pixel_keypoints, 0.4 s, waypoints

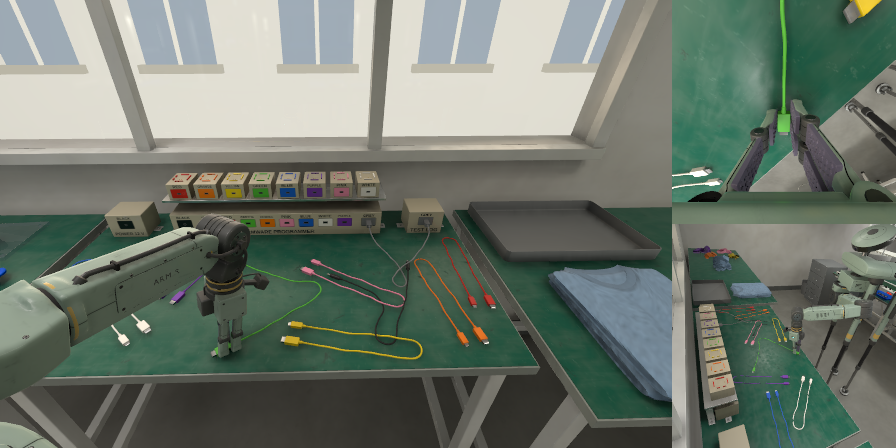R -223 240 639, -13 88 45, 59 43 -68, 16. Base. Camera 568, 0 -84 -54

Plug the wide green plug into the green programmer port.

R392585478393650474395661489 B500500500
